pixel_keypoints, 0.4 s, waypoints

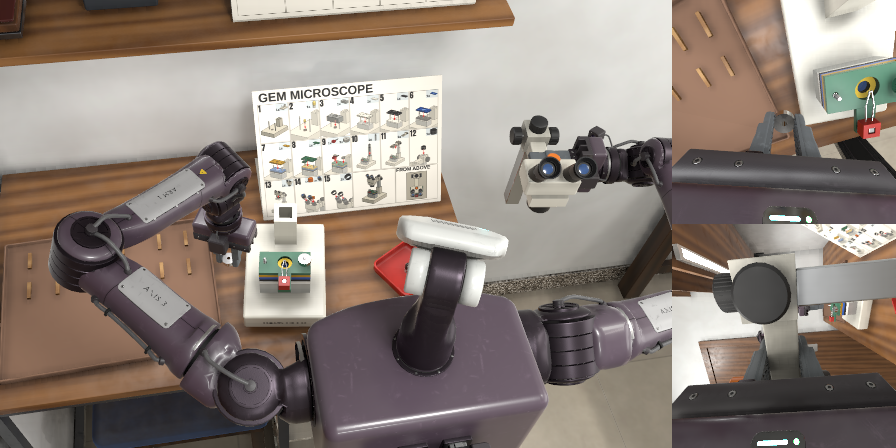R 369 -111 1416, -100 0 -5, -4 59 81, 30. L -212 67 1492, -5 59 81, 96 25 -12, 23. Base. Camera 1404, 4 -59 -81

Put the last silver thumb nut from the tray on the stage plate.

R758410498697404506693414489 L418486501426539504415542498 B500500500
